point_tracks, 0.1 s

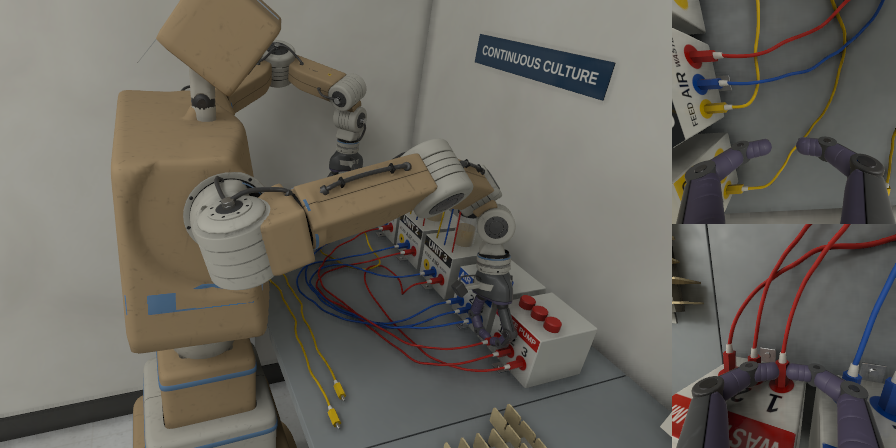R 294 229 921, 3 98 21, -35 -19 92, 5, tips 0 -13 129, 0 10 129. L 19 -62 1338, -7 89 45, -94 9 -32, 25, tips 0 21 130, 0 -20 131. Base. Camera 635, 7 -89 -46
0: (491.5, 283.2, 0.895)
1: (493.2, 345.8, 0.909)
2: (484.6, 340.2, 0.932)
3: (0.000, -0.013, 0.129)
4: (0.000, 0.010, 0.129)
10: (345.5, 159.5, 1.283)
11: (334.3, 201.2, 1.330)
12: (349.4, 200.0, 1.345)
13: (0.000, 0.021, 0.130)
14: (0.000, -0.020, 0.131)
base: (0.000, 0.000, 0.000)

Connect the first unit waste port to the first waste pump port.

0: (494.6, 282.3, 0.897)
1: (495.4, 344.2, 0.913)
2: (488.6, 339.8, 0.931)
3: (0.000, 0.007, 0.117)
4: (0.000, -0.021, 0.095)
10: (345.4, 159.6, 1.284)
11: (334.2, 201.2, 1.331)
12: (349.4, 200.0, 1.345)
